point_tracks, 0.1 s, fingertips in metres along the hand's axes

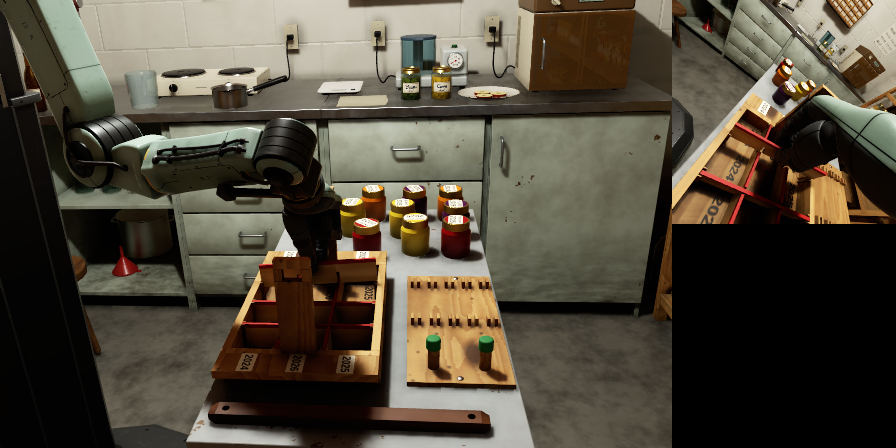R -38 61 1017, 11 90 42, 17 -43 89, 0, tips 19 48 149, 31 64 150, 7 66 149, -13 52 67. Base. Camera 531, -5 -92 -38
0: (302.0, 192.8, 0.967)
1: (310.4, 263.7, 1.009)
2: (312.9, 257.8, 1.026)
3 thumb: (0.019, 0.048, 0.149)
4 index: (0.031, 0.064, 0.150)
5 middle: (0.007, 0.066, 0.149)
6 ring: (-0.013, 0.052, 0.067)
base: (0.000, 0.000, 0.000)

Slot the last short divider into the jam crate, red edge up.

0: (304.2, 194.6, 0.968)
1: (310.1, 265.5, 1.010)
2: (312.7, 259.5, 1.028)
3 thumb: (0.024, 0.073, 0.138)
4 index: (0.028, 0.051, 0.145)
5 middle: (0.007, 0.054, 0.143)
